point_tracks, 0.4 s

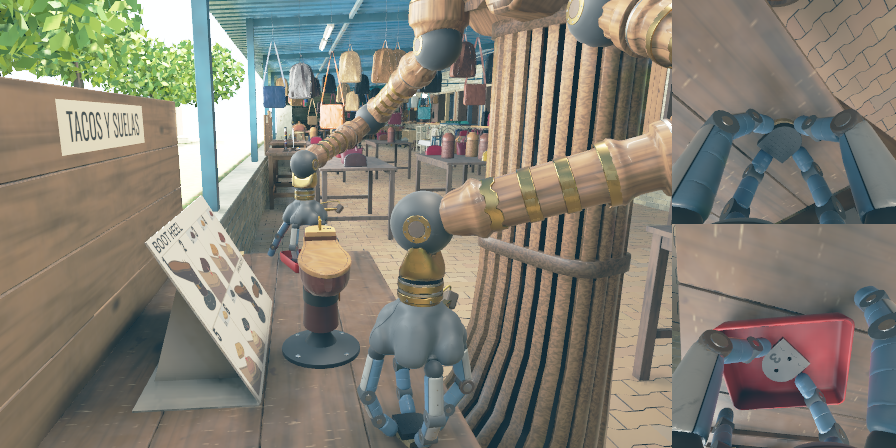R -91 101 1446, 0 98 22, -42 20 -88, 51, tips 0 -36 178, 116 0 176, 0 35 178, -123 0 174. L 111 274 668, 0 98 22, 98 -4 17, 47, tips 0 31 179, 31 0 179, 0 -35 179, -30 -1 179. Camera 433, 0 -98 -22
0: (304.3, 217.7, 1.419)
1: (310.5, 253.5, 1.477)
2: (299.2, 259.6, 1.414)
3: (0.000, -0.036, 0.178)
4: (0.116, 0.000, 0.176)
5: (0.000, 0.035, 0.178)
6: (-0.123, 0.000, 0.174)
10: (417.3, 339.7, 0.642)
11: (437.0, 416.2, 0.674)
12: (391.4, 421.5, 0.662)
13: (0.000, 0.031, 0.179)
14: (0.031, 0.000, 0.179)
15: (0.000, -0.035, 0.179)
16: (-0.030, -0.001, 0.179)

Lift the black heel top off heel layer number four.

0: (301.2, 202.2, 1.407)
1: (309.1, 238.4, 1.469)
2: (294.5, 244.8, 1.396)
3: (0.000, -0.041, 0.178)
4: (0.142, 0.000, 0.161)
5: (0.000, 0.041, 0.178)
6: (-0.144, 0.000, 0.160)
10: (417.2, 340.5, 0.642)
11: (431.1, 417.7, 0.672)
12: (397.3, 421.6, 0.664)
13: (0.000, 0.019, 0.172)
14: (0.015, -0.001, 0.170)
15: (0.000, -0.011, 0.168)
16: (-0.014, 0.000, 0.170)
